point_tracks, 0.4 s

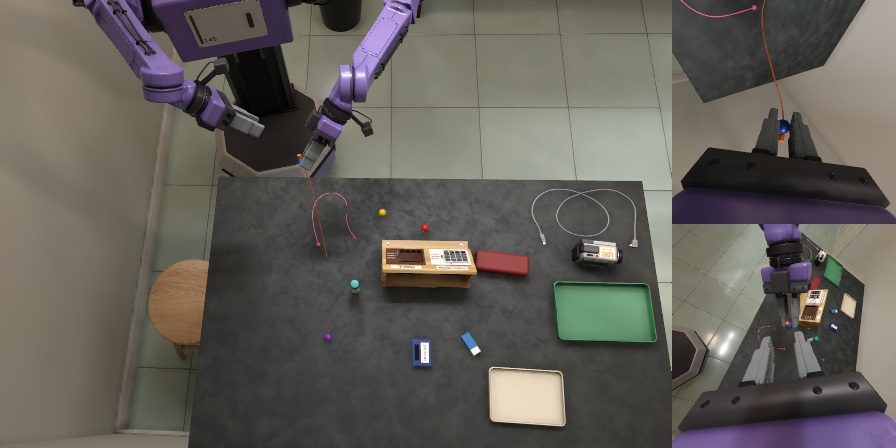R -177 -212 1175, 75 28 60, 38 56 -73, 30. L -68 -145 1265, -50 75 43, 2 51 -86, 18. Base. Camera 1447, -6 -32 -95
0: (203.2, 101.4, 1.102)
1: (249.8, 119.7, 1.193)
2: (256.1, 129.8, 1.156)
10: (331.4, 117.1, 1.213)
11: (305.6, 163.8, 1.248)
12: (305.9, 157.0, 1.281)
base: (0.000, 0.000, 0.000)

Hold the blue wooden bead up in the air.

0: (224.5, 108.1, 1.088)
1: (269.8, 126.5, 1.179)
2: (276.9, 136.8, 1.142)
10: (328.8, 103.6, 1.177)
11: (302.4, 152.7, 1.204)
12: (298.5, 146.7, 1.227)
